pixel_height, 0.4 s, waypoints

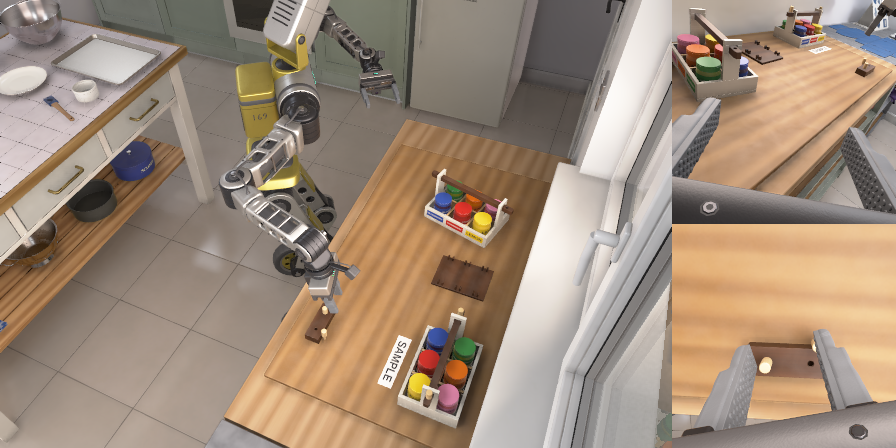R -50 1171 817, 22 98 -4, -19 0 -98, 44. L 108 1124 1569, 19 18 -97, -98 0 -19, 90. Base. Camera 1328, -3 74 67, 100 4 0

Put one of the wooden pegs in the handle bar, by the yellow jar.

R324315117499529499500 L382101204 B500500500
